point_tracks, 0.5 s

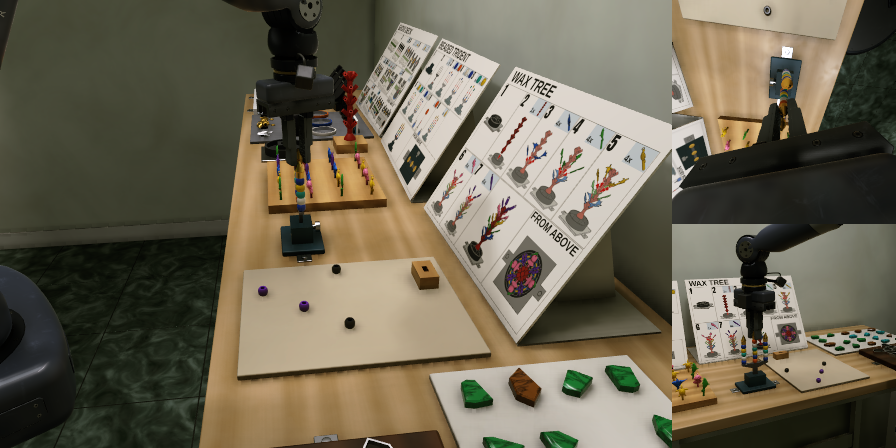R -60 -108 852, 1 91 42, -86 23 -46, 13. Base. Camera 420, -1 -90 -43
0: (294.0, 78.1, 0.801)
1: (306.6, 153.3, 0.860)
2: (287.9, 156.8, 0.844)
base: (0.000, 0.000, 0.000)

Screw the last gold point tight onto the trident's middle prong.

0: (293.8, 77.8, 0.802)
1: (303.0, 155.4, 0.849)
2: (291.8, 154.0, 0.856)
